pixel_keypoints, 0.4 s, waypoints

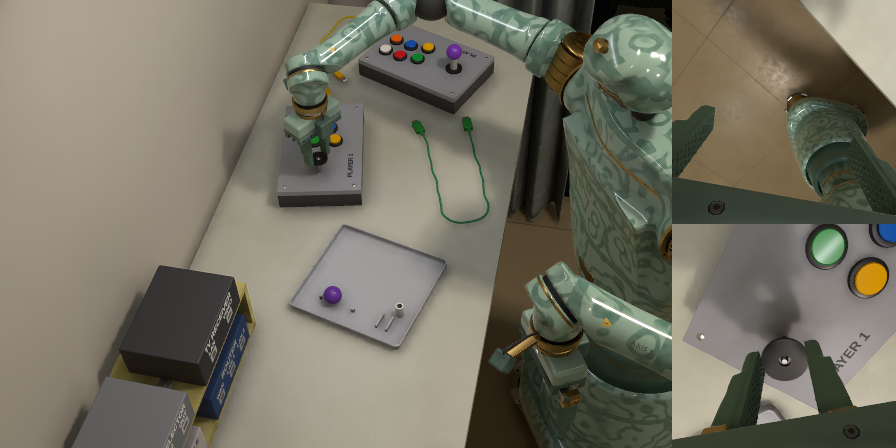R -39 -144 1897, 8 66 75, 72 -55 41, 35. L 298 229 1310, 8 66 75, -26 -71 65, 110. Base. Camera 1426, -8 -66 -75

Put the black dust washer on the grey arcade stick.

R475343510472416511489399509 L716668500
